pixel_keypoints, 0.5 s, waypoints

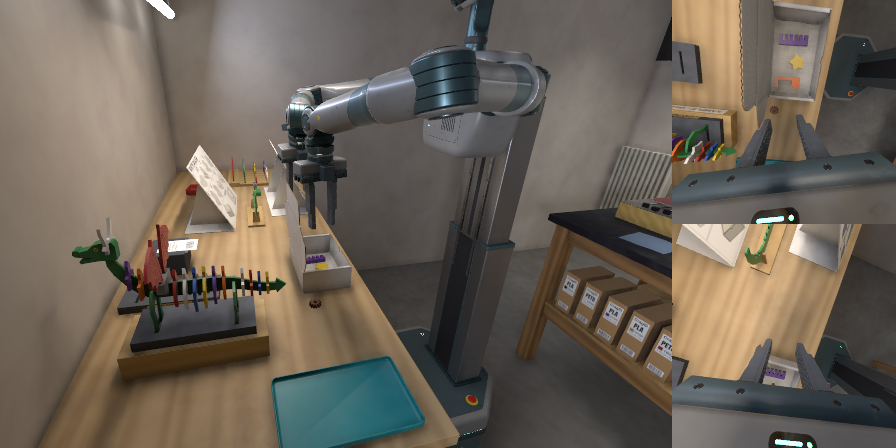R -132 -122 1193, -8 80 60, 89 -20 40, 44. L -38 -6 914, 0 93 37, 86 -19 47, 46. Base. Camera 1478, 4 -91 -40

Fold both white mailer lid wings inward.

R449408438440456452459453445 L462430494477495481455499498 B500500500
